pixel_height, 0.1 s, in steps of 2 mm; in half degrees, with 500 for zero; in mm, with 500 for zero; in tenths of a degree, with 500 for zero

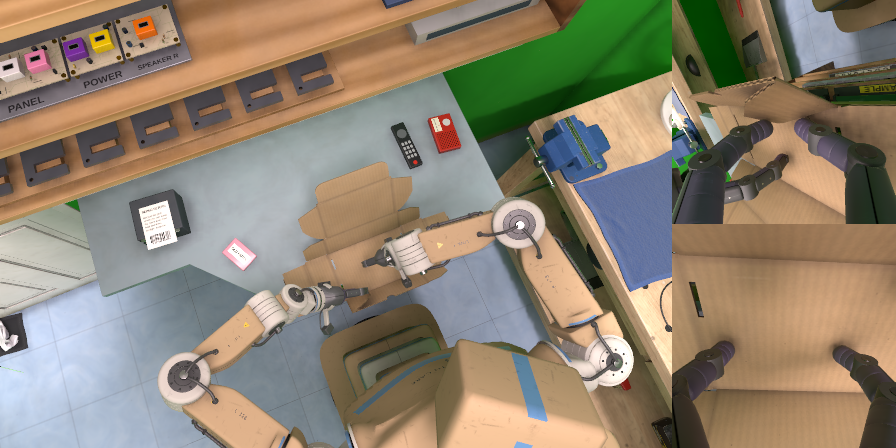R 142 1189 214, -6 99 13, -93 -1 -37, 84, tips 0 -51 146, 0 50 146. L 66 1173 118, 68 70 19, -72 70 -1, 18, tips 0 17 147, 0 -17 147. Base. Camera 2087, 1 97 25, 100 -1 0

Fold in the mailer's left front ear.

R384256445500500499485t500506500i500486501 L346285457495492499498t500499500i500500500 B500500500
